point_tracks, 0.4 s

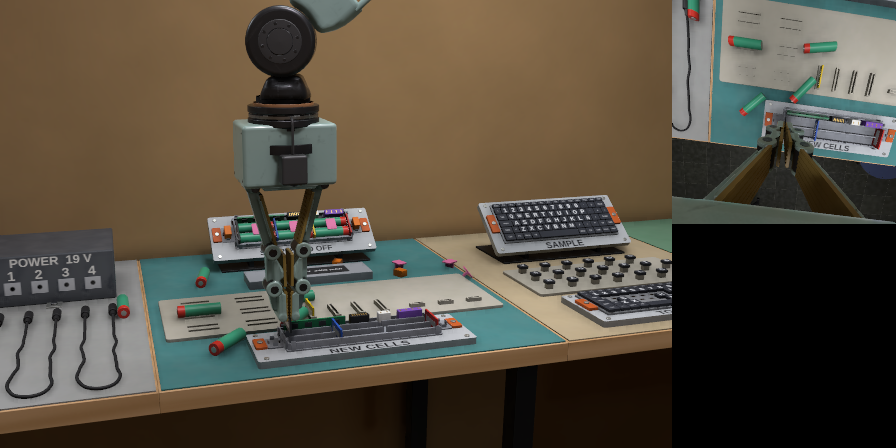R -66 104 1046, 0 97 24, 96 -7 27, 2. Base. Camera 421, 0 -97 -24
0: (284.1, 213.3, 1.018)
1: (277.6, 301.9, 1.043)
2: (293.5, 300.4, 1.049)
base: (0.000, 0.000, 0.000)

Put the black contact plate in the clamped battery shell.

0: (284.0, 221.3, 1.021)
1: (278.1, 309.4, 1.047)
2: (292.8, 308.0, 1.053)
